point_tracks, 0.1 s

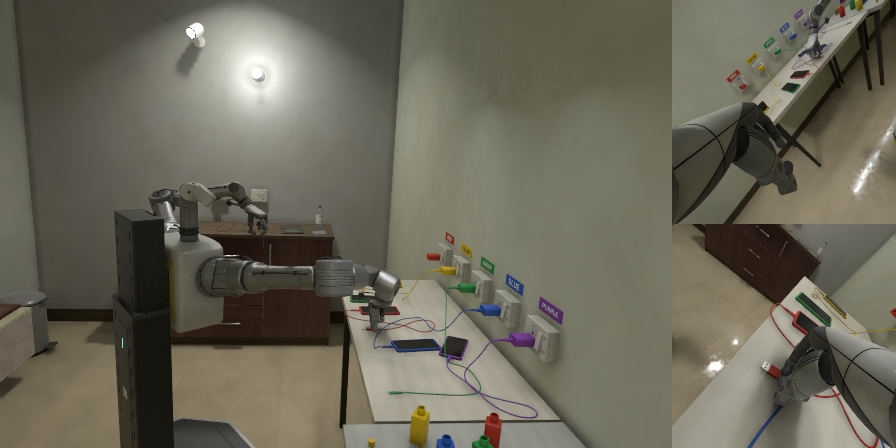R 137 382 1643, -4 98 17, -9 -17 98, 0, tips 19 44 122, 19 61 122, 7 47 78, -11 43 69. L -370 52 2168, 4 99 16, -94 -2 34, 12, tips 16 -31 122, 18 -71 123, 7 -47 80, -11 -44 71. Base. Camera 690, 4 -98 -19
0: (374.7, 297.0, 1.623)
1: (373.4, 329.9, 1.634)
2: (372.4, 327.7, 1.653)
3: (0.019, 0.044, 0.122)
4: (0.019, 0.061, 0.122)
5: (0.007, 0.047, 0.078)
6: (-0.011, 0.043, 0.069)
10: (255.6, 209.1, 2.148)
11: (254.4, 233.9, 2.173)
12: (260.3, 234.1, 2.162)
13: (0.016, -0.031, 0.122)
14: (0.018, -0.071, 0.123)
15: (0.007, -0.047, 0.080)
16: (-0.011, -0.044, 0.071)
base: (0.000, 0.000, 0.000)

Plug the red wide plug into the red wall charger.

0: (374.7, 297.3, 1.622)
1: (373.4, 330.2, 1.632)
2: (372.4, 328.0, 1.652)
3: (0.019, 0.048, 0.120)
4: (0.019, 0.058, 0.122)
10: (255.7, 209.0, 2.148)
11: (254.4, 233.9, 2.173)
12: (260.4, 234.1, 2.162)
13: (0.016, -0.032, 0.122)
14: (0.017, -0.071, 0.123)
16: (-0.011, -0.043, 0.071)
